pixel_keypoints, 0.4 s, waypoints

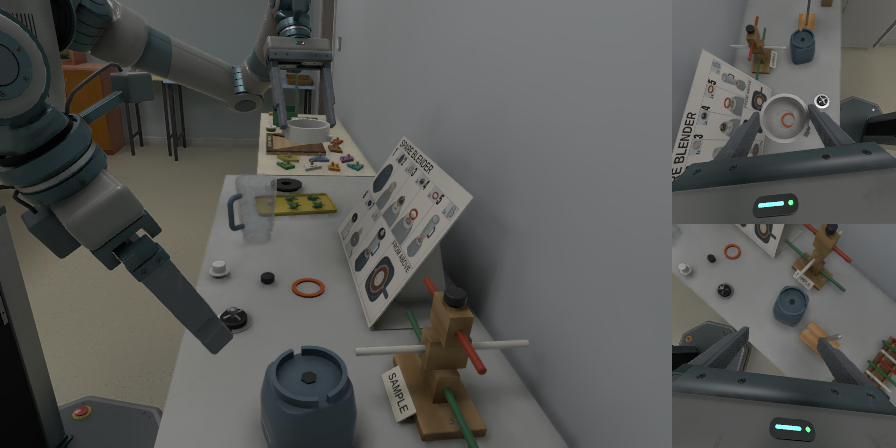R -156 79 447, 29 69 66, 67 35 -65, 128. L -57 -204 874, 15 98 -9, -93 10 -35, 89. Base. Camera 550, 6 -91 -42

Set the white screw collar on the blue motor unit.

R272493499 L447310324414410332473414298 B500500500
